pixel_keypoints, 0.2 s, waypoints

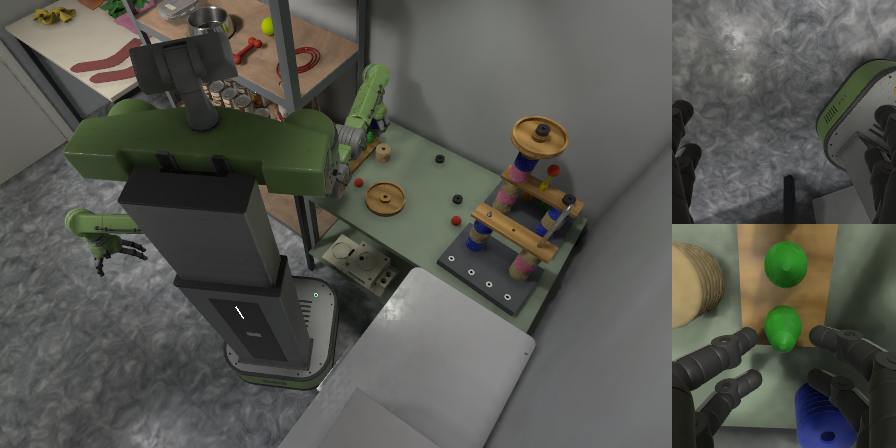R 145 -367 1592, 3 55 84, -83 -45 33, 36, tips 18 -26 147, 18 26 147, -18 26 147, -18 -26 147. L -751 131 1420, 3 54 84, 91 -36 19, 126, tips 18 74 147, 18 -74 147, -18 -74 147, -18 74 147. Base. Camera 1942, -3 -54 -84

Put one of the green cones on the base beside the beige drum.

R537329508543369507528359509t500499500i500500500m500500500r500500500 L269529500308542500266566500 B500500500
